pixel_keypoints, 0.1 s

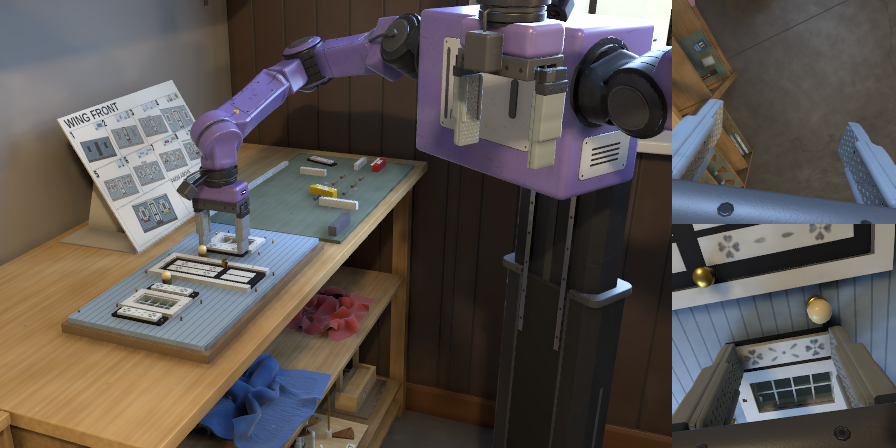R -213 36 1399, 1 93 37, -93 -13 34, 71. L 170 -83 754, 1 93 37, 55 31 -77, 94. Base. Camera 600, -1 -93 -37

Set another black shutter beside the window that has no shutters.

R384440501407533502369524499 L673199500 B500500500
